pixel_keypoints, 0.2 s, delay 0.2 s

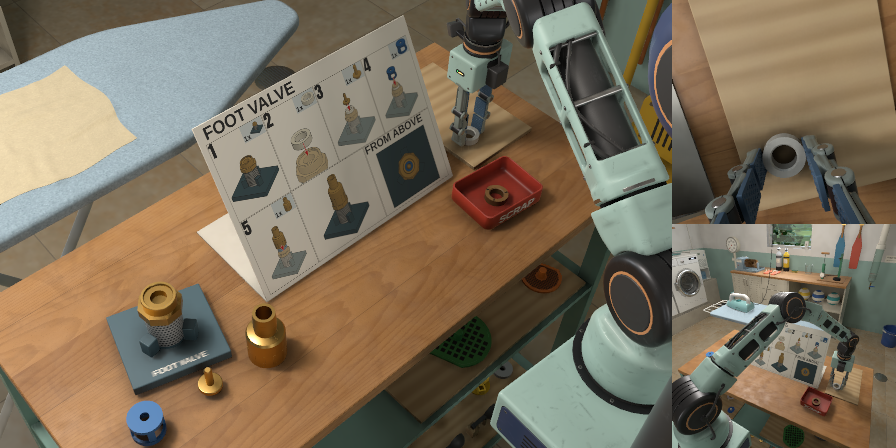R 243 -176 1564, 0 66 76, 75 -50 43, 39. Base. Camera 1097, 1 -66 -75

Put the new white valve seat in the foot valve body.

R643236465630322473638314462
